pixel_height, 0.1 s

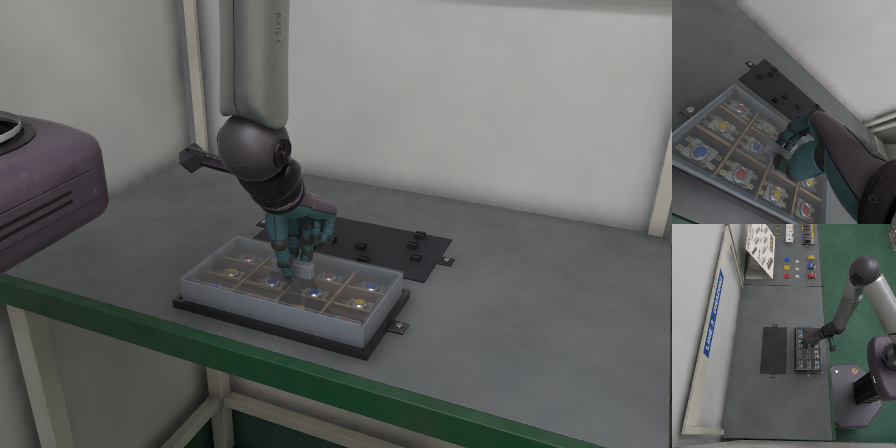R -57 440 792, 0 100 0, 39 0 92, 9, tips 15 34 124, 24 59 125, 6 58 125, -10 43 56, -22 42 51. Camera 501, 0 43 90, 100 0 0

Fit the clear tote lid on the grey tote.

R292268054500500500491t500511497i499495498m500493497r500500500l501499501
